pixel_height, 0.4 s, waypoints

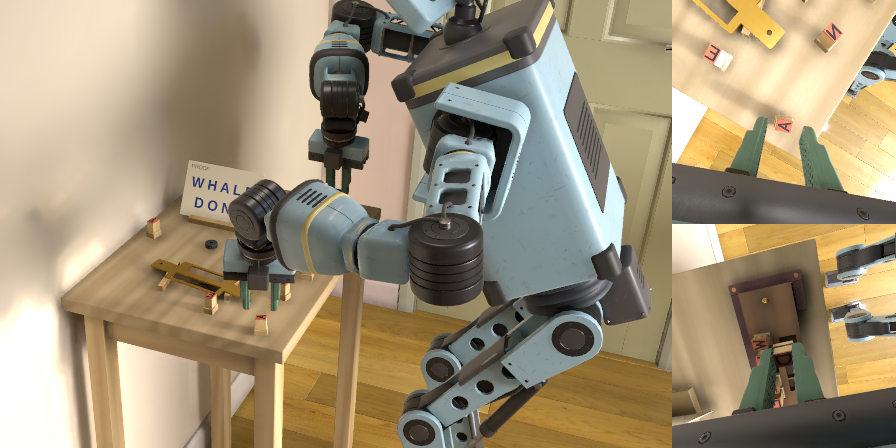R 42 778 1635, 4 98 17, 95 2 -31, 18. L -85 797 1237, -1 96 30, 100 1 0, 34. Base. Camera 863, 2 46 89, 100 -5 0

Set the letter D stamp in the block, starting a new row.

R338199063500502499494 L259300066 B500500500
